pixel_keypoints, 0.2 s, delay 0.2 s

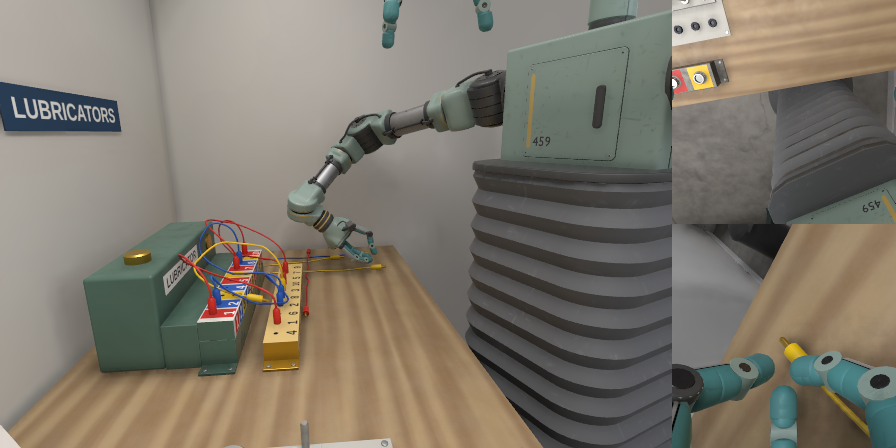R 94 89 1089, 78 59 20, -62 78 14, 13, tips 0 -16 145, 11 7 144, -12 7 144. L 112 -263 509, 3 97 23, -40 -20 89, 142, tips 0 82 147, 71 -41 147, -71 -41 147. Base. Camera 384, -3 -97 -23

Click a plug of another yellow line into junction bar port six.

R504522505541549504531566505t500496502i506503502m496502502 L584097499551223499625174499 B500500500
